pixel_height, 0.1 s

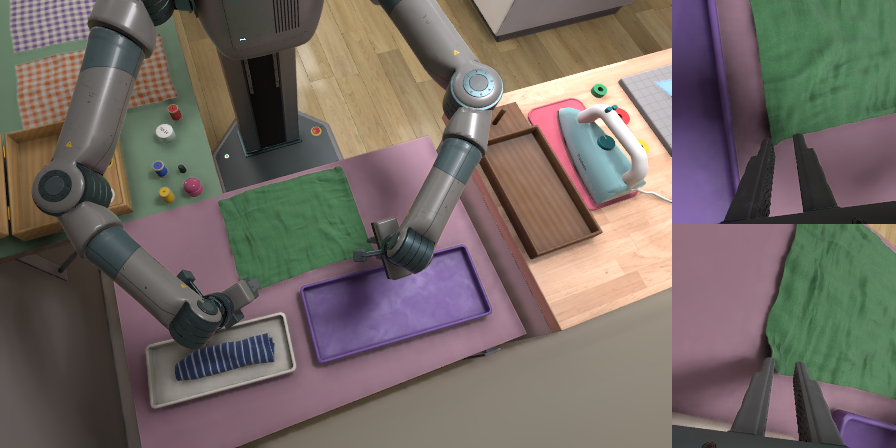R -148 975 213, 21 88 44, 82 -40 41, 22. L 153 974 322, -12 93 34, -31 -36 88, 22. Base. Camera 1019, 5 93 36, 100 -6 0

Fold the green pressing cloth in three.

R244277075486509498500 L373234077486515498500 B500500500
